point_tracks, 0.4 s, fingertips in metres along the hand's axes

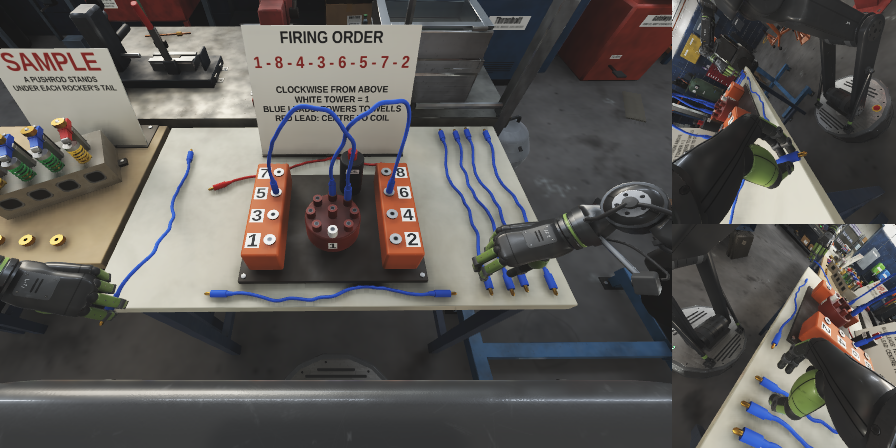R 320 96 553, 1 54 84, -100 0 1, 40, tips 15 19 124, 24 74 125, 6 74 125, -10 40 66, -21 39 59. L -409 149 502, 5 40 92, -99 -11 10, 8, tips 12 -34 124, 26 -54 124, 6 -58 125, -10 -41 57, -21 -41 52. Base. Head 0 57. Camera 1428, 0 -54 -84
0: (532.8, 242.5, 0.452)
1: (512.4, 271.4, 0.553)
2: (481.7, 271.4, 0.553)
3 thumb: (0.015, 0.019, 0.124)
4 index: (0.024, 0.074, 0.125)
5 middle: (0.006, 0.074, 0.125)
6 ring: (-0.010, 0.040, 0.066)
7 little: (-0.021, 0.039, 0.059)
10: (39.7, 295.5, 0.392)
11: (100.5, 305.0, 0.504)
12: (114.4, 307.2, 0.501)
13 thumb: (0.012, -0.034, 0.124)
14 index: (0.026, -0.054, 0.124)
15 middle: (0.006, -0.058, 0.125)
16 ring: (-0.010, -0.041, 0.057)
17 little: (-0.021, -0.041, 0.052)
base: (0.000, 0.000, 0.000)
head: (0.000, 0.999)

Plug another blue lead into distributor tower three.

0: (532.8, 242.4, 0.452)
1: (512.3, 271.4, 0.553)
2: (481.6, 271.4, 0.553)
4 index: (0.024, 0.075, 0.125)
10: (59.1, 288.5, 0.361)
11: (132.7, 283.2, 0.480)
12: (142.4, 286.1, 0.476)
13 thumb: (0.022, -0.079, 0.096)
14 index: (0.019, -0.033, 0.114)
15 middle: (0.005, -0.035, 0.111)
16 ring: (-0.010, -0.042, 0.057)
